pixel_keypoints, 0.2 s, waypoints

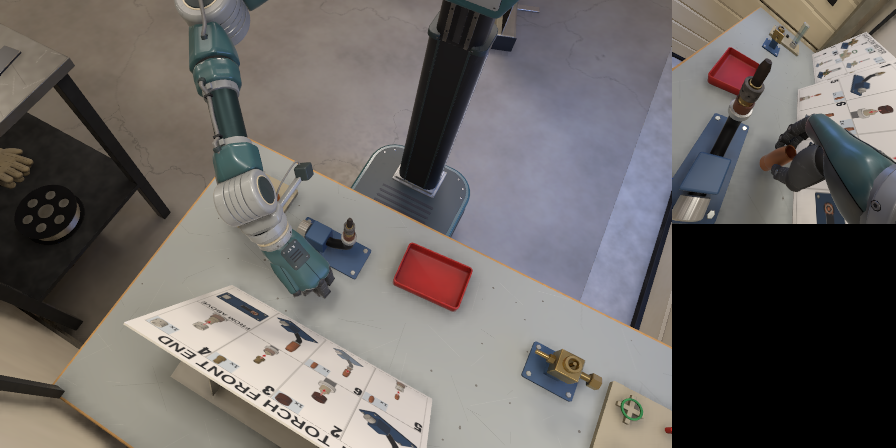R -43 97 834, 1 41 91, 73 62 -29, 19, tips 15 28 124, 24 63 126, 6 60 125, -10 43 56, -22 42 51. Camera 863, -1 -42 -91

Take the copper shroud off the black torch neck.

R471548516470576511480589516t501520494i498490497m500492497r500500500l500500500
